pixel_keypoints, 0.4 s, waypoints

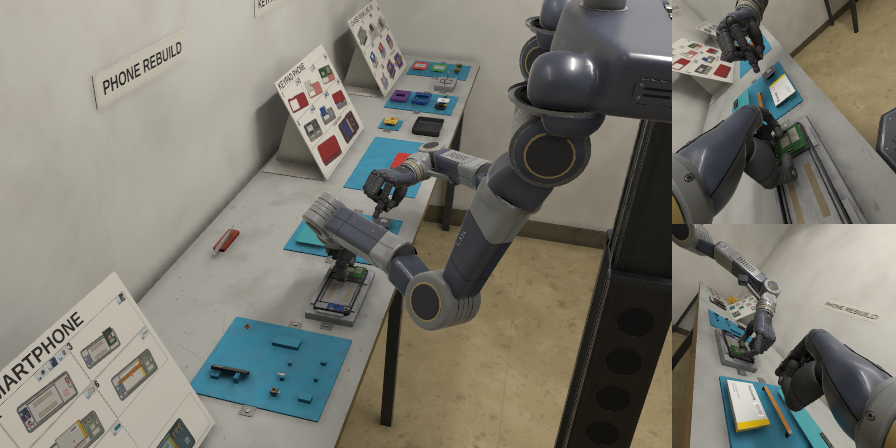R 90 -25 1579, -52 85 -11, -47 -39 -80, 0, tips 21 43 81, 18 44 123, 6 43 74, -10 41 66, -22 39 60. L 24 105 1481, -1 85 52, -28 50 -82, 16, tips 17 -25 107, 18 -68 108, 7 -44 70, -10 -41 62, -21 -40 56. Base. Camera 849, 2 -87 -49

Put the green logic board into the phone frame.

Rt500501501i500501500m500500500r500499501l500500500 L510505501508580503511570500t500499499i500503499m500500501r500500500l500500500 B500500500
